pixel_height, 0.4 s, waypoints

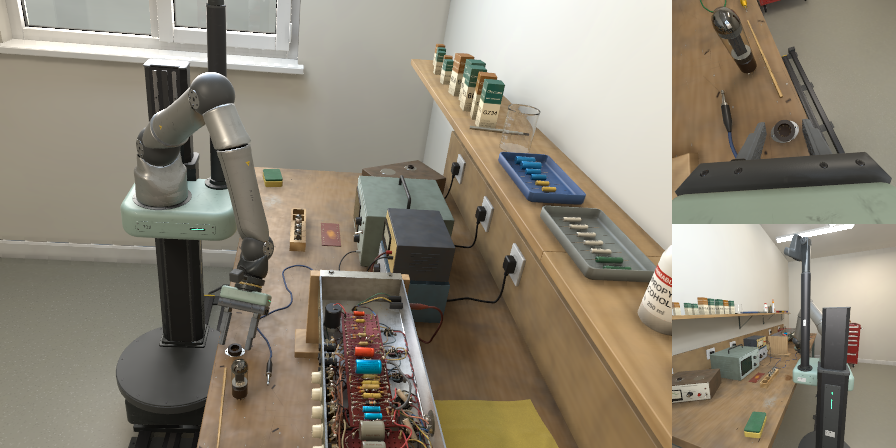R -158 880 984, -14 77 -63, -98 0 22, 51. Base. Camera 906, 4 49 87, 100 -8 0

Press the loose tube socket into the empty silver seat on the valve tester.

R234343021500500500500
